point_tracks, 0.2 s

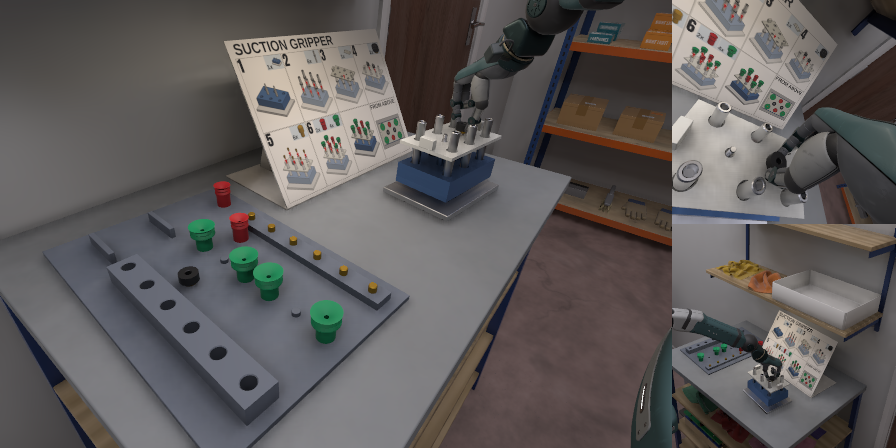R 247 -194 746, -4 84 54, -38 -51 77, 10, tips 16 29 124, 16 63 125, 7 45 63. Base. Camera 365, 5 -84 -54
0: (478.1, 55.6, 0.681)
1: (467.9, 124.9, 0.734)
2: (458.1, 120.1, 0.757)
3: (0.016, 0.029, 0.124)
4: (0.016, 0.063, 0.125)
5: (0.007, 0.045, 0.063)
base: (0.000, 0.000, 0.000)

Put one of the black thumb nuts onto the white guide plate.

0: (478.2, 55.7, 0.681)
1: (467.4, 124.8, 0.735)
2: (458.3, 120.3, 0.757)
3: (0.016, 0.027, 0.124)
4: (0.015, 0.065, 0.125)
5: (0.007, 0.045, 0.065)
